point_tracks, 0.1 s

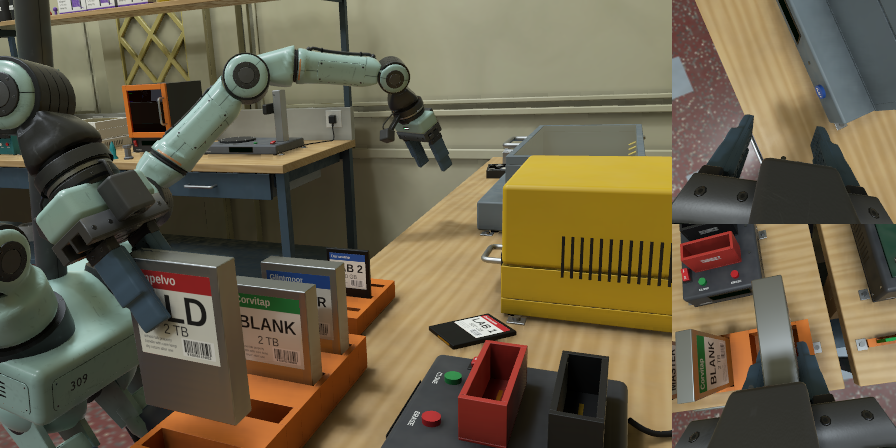R -150 72 544, 57 82 -1, -42 28 -86, 30. L 218 -140 1376, 46 76 46, 53 19 -83, 69. Camera 382, -6 -96 -26
0: (89.5, 192.7, 0.545)
1: (183.9, 293.1, 0.565)
2: (146.2, 315.5, 0.522)
10: (410.9, 115.7, 1.321)
11: (445.6, 162.8, 1.339)
12: (419.6, 158.7, 1.413)

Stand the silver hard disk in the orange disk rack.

0: (89.5, 222.1, 0.551)
1: (180.1, 322.6, 0.564)
2: (150.2, 341.4, 0.529)
10: (410.9, 115.9, 1.321)
11: (445.6, 162.9, 1.340)
12: (419.6, 158.8, 1.413)
